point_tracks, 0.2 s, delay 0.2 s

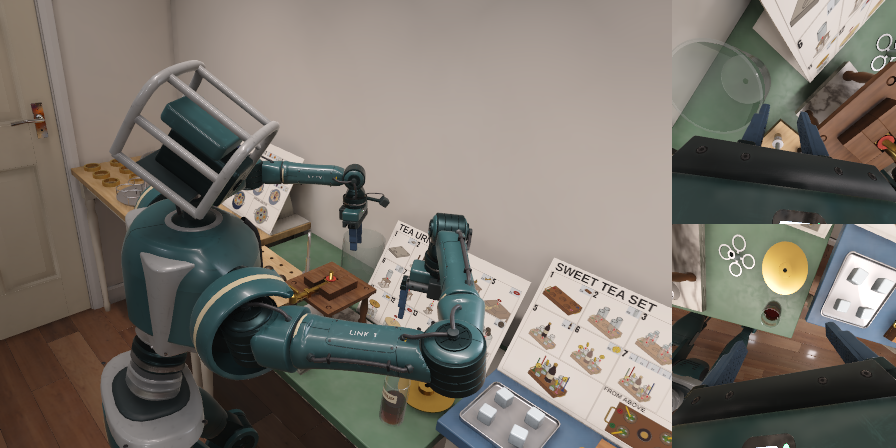R 196 196 1019, -7 89 46, 96 19 -22, 110. L 60 56 1475, 4 91 42, -30 41 -86, 40. Base. Camera 907, 7 -89 -45
0: (439.4, 268.8, 0.964)
1: (398.6, 310.3, 1.034)
2: (461.4, 325.2, 1.005)
10: (354.2, 204.7, 1.425)
11: (352.2, 246.2, 1.449)
12: (357.6, 237.5, 1.501)
base: (0.000, 0.000, 0.000)

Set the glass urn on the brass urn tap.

0: (439.5, 268.7, 0.965)
1: (398.7, 310.3, 1.034)
2: (461.5, 325.2, 1.005)
10: (352.8, 199.0, 1.464)
11: (349.3, 239.5, 1.487)
12: (358.7, 232.2, 1.533)
